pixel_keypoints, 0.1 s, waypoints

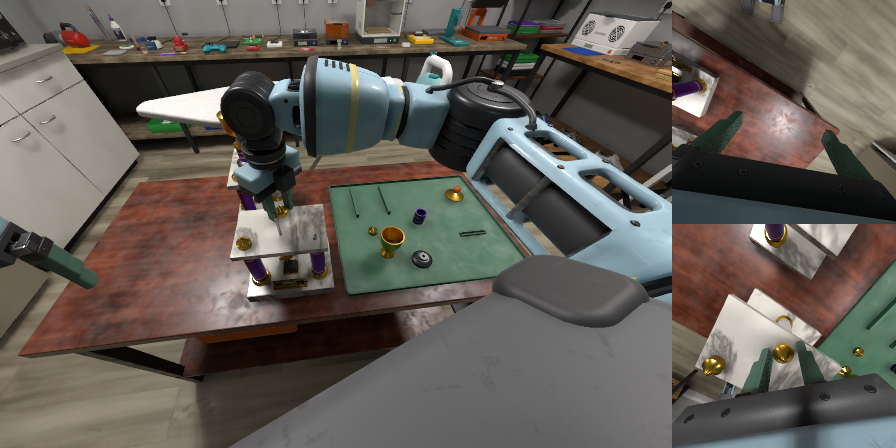R -117 -31 474, 0 65 76, 58 -62 53, 34. L -387 92 281, 0 65 76, -90 33 -28, 110. Base. Head -26 49. Camera 518, 0 -65 -76

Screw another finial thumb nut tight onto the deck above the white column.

R431403499439485504449467494 L097523498 B500500500 E503500
